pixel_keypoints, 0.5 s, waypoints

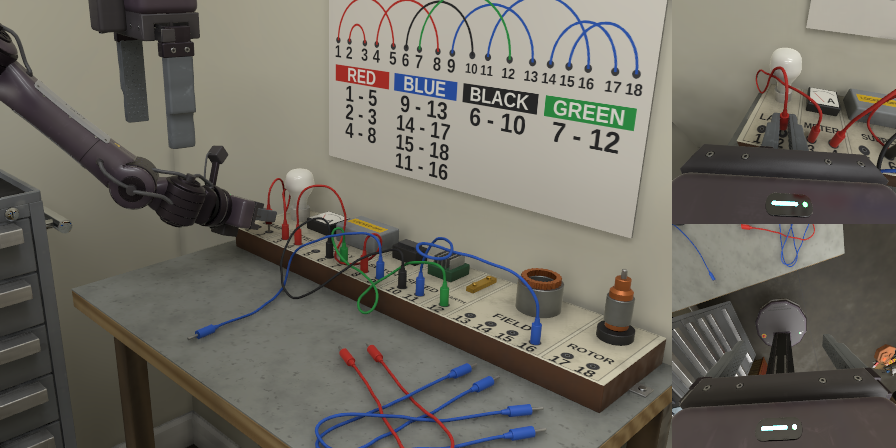R -157 -91 642, 0 94 34, 52 29 -80, 110. L -128 -17 1327, 57 9 82, 79 21 -58, 12. Base. Camera 512, 0 -94 -34

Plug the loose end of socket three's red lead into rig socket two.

R310136499 L383482502434493505425490500
